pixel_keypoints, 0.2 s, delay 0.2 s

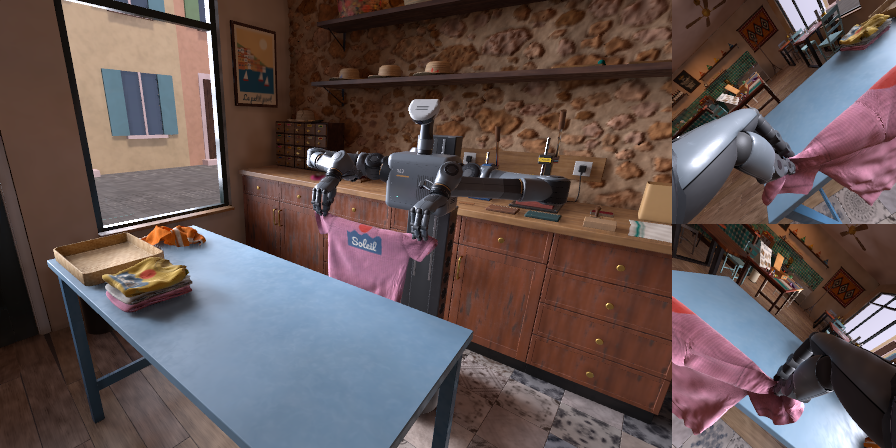R -43 -46 1287, -13 98 15, -53 6 -85, 0, tips 16 39 125, 24 52 126, 6 51 126, -13 48 121. L 253 34 1069, -14 98 17, 68 -3 73, 0, tips 16 -35 125, 24 -51 125, 6 -51 125, -13 -48 121. Base. Camera 562, 2 -95 -30

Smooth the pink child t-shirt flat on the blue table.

R489444494488491502485492503t506539480i498477490m500487493r500500500 L584472494581527503577529503t505461481i498523489m500512493r500500500 B500500500
